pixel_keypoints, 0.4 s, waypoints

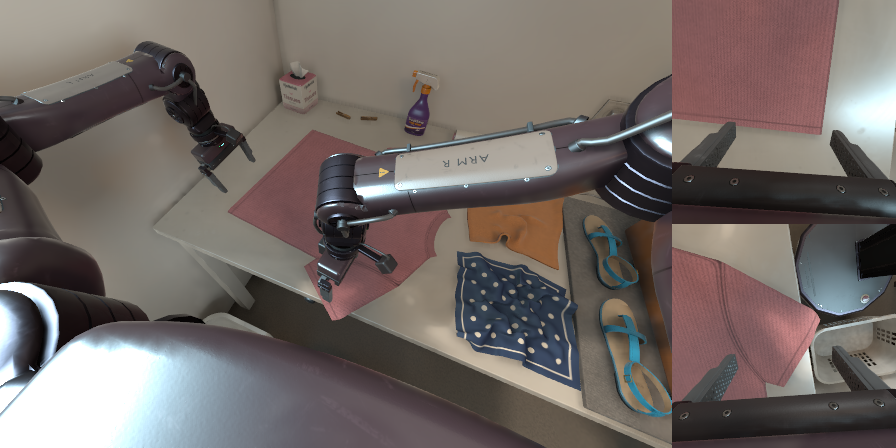R 12 109 558, 0 58 81, -49 70 -51, 110. L -274 -142 702, 17 51 84, -51 78 -37, 110. Base. Head 20 54. Camera 627, 0 -58 -81

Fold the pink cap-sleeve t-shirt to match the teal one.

R506531500 L373395537373469516406425538 B500500500
